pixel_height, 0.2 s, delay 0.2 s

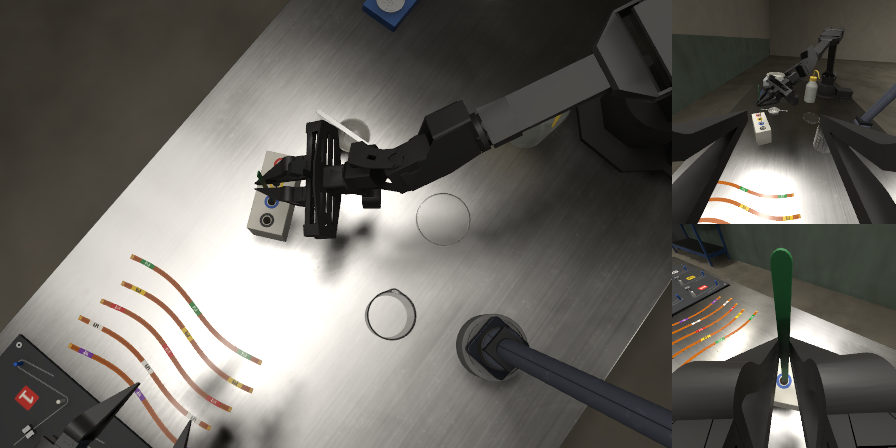R -101 732 188, -86 51 3, 2 -4 100, 6. L -189 597 -89, 55 19 81, 83 1 -56, 66. Camera 886, 0 98 18, 100 0 0

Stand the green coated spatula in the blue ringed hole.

R265191132498500500494 L157411289500500500500
